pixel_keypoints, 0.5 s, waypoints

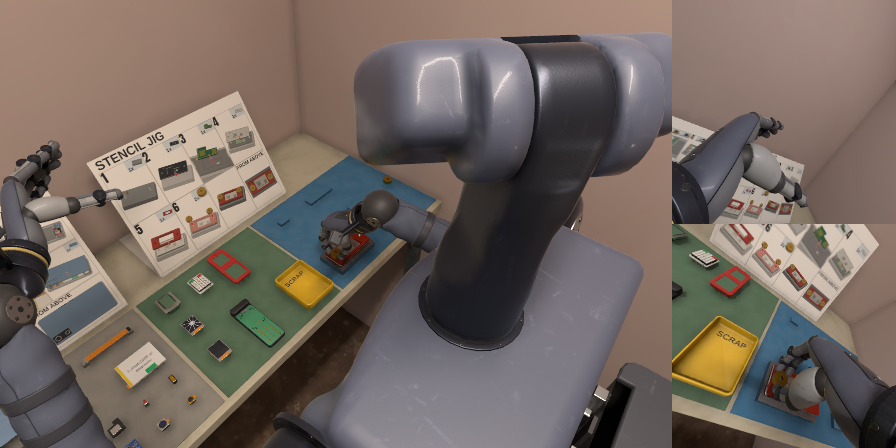R 1 64 1043, -1 72 70, -69 -51 52, 17, tips 15 31 124, 24 63 125, 6 63 124, -10 41 57, -22 41 52. L -354 -71 620, 49 -55 68, 82 55 -15, 96, tips 15 12 123, 21 -106 124, 4 -106 125, -13 -107 122, -28 -104 102. Base. Camera 824, 0 -71 -70

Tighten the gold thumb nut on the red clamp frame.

R499483499499545501499534498t502510497i499494498m501497499r499501499l500501499 L161491500 B500500500
